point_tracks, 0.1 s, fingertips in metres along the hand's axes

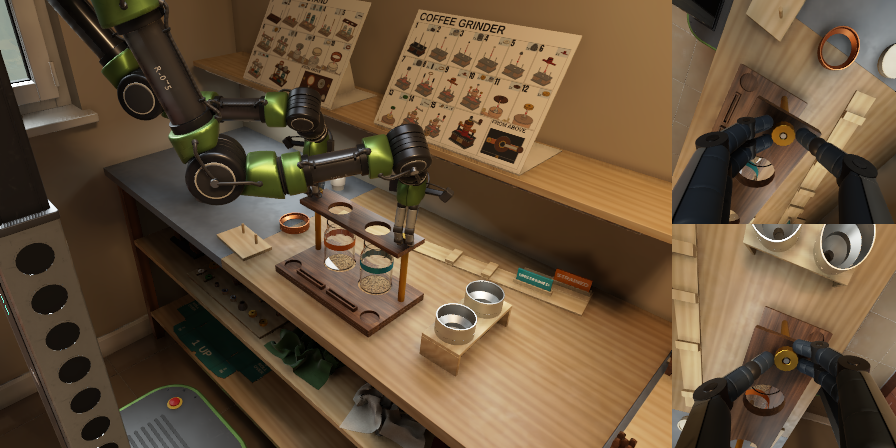R 154 23 1121, -1 86 52, -34 48 -81, 22, tips 0 -20 145, 12 18 147, -12 21 146. L -46 -89 1299, -1 86 51, 36 -48 80, 24, tips 0 22 145, 12 -20 147, -12 -19 147. Base. Camera 1623, 0 -85 -52
0: (411.1, 183.8, 1.059)
1: (408.7, 229.0, 1.138)
2: (404.3, 238.8, 1.104)
3 thumb: (0.000, -0.020, 0.145)
4 index: (0.012, 0.018, 0.147)
5 middle: (-0.012, 0.021, 0.146)
10: (316.1, 142.2, 1.238)
11: (320.0, 183.6, 1.317)
12: (313.0, 191.1, 1.282)
13 thumb: (0.000, 0.022, 0.145)
14 index: (0.012, -0.020, 0.147)
15 middle: (-0.012, -0.019, 0.147)
base: (0.000, 0.000, 0.000)

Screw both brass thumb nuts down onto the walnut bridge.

0: (411.1, 183.3, 1.059)
1: (404.0, 228.3, 1.139)
2: (409.1, 238.4, 1.104)
3 thumb: (0.000, -0.019, 0.145)
4 index: (0.012, 0.017, 0.146)
5 middle: (-0.012, 0.020, 0.146)
10: (316.4, 142.0, 1.238)
11: (314.9, 183.1, 1.319)
12: (318.4, 191.3, 1.281)
15 middle: (-0.012, -0.021, 0.147)
